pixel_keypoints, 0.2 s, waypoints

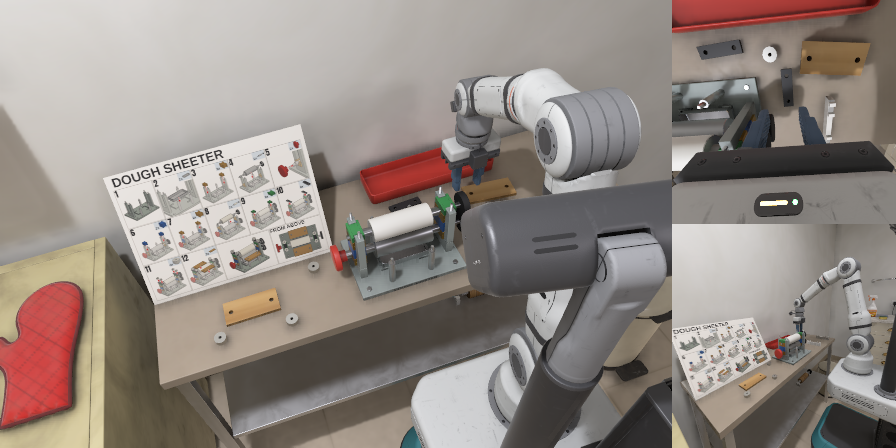R 288 -93 1123, 10 66 75, 95 -28 12, 38. Base. Camera 1697, -10 -65 -75

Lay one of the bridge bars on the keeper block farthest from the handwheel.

R633405550616468547640457546 B501500499
